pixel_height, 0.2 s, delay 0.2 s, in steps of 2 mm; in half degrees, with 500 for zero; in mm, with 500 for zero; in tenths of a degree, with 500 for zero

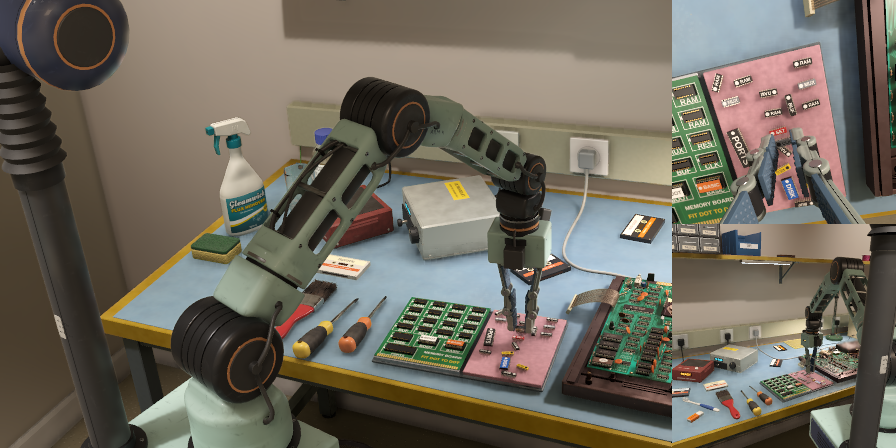R 224 930 1363, 0 100 0, 93 0 -37, 17. Base. Camera 1815, -5 46 89, 99 10 0

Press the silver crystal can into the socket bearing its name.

R473316440499503500484 B500500500
